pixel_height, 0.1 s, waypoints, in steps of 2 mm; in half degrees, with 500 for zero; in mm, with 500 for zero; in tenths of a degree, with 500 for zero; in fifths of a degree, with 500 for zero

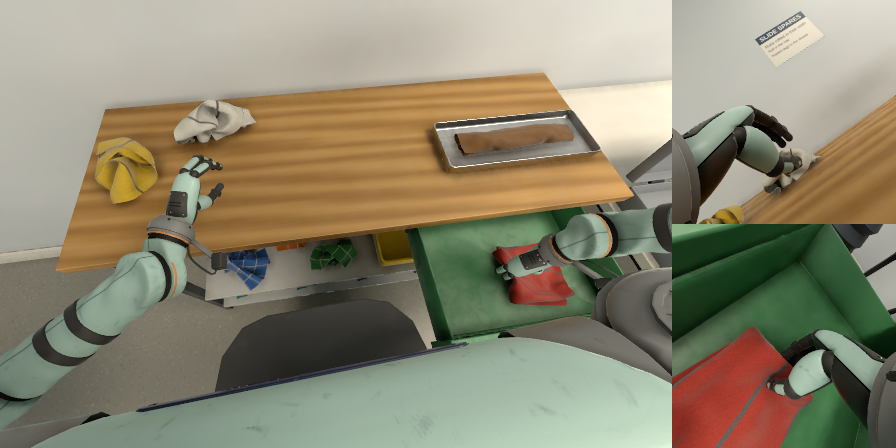R 441 608 160, 37 93 6, -92 38 -13, 19, tips 13 24 104, 18 55 106, 3 55 105. L -213 409 286, 21 60 77, 4 79 -62, 23, tips 12 -21 104, 18 -57 106, 4 -57 106. Base. Head -10 58. Camera 1352, 2 90 43, 100 -2 0

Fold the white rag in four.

R510273375500500501507t500496500i500504500m500504500 L216177472500500500499t500500500i500500500m500500500 B501500500 E498500
